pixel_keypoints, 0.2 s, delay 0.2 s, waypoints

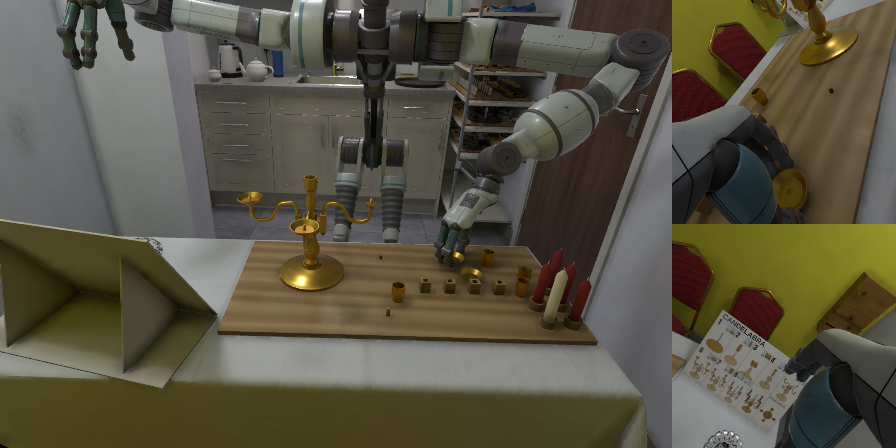R -470 -347 834, -1 89 46, -16 45 -88, 119, tips 21 -14 152, 30 130 154, 6 130 154. L 297 74 1023, -1 89 46, 69 -32 65, 49, tips 21 -21 153, 34 -90 155, 9 -91 155. Base. Camera 565, 1 -89 -46

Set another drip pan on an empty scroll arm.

R257150500293244500249253500i500500500m500500500 L623478499620538492612547509t503470493i498513497m499513495 B500500500
